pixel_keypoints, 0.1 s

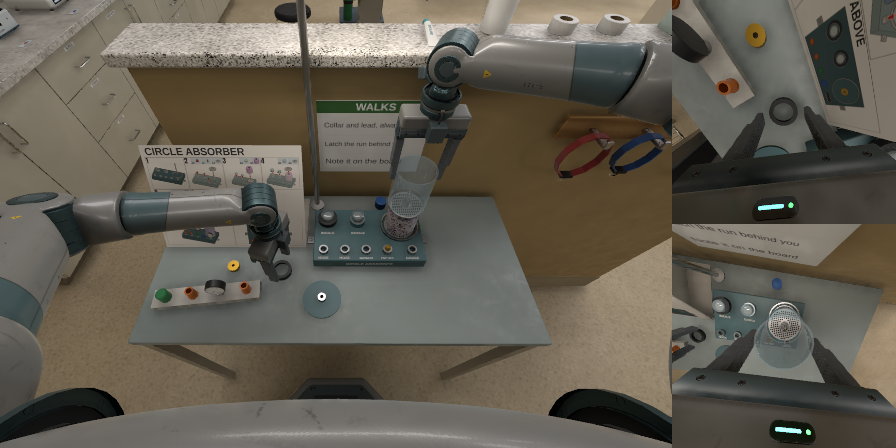R 190 -122 675, 0 57 82, 100 0 0, 99. L -155 111 784, 0 58 82, 26 -79 56, 74. Base. Head 0 55. Camera 750, 0 -57 -82

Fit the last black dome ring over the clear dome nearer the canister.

R590369526553429523599429523 L436531519449544514439584522 B500500500
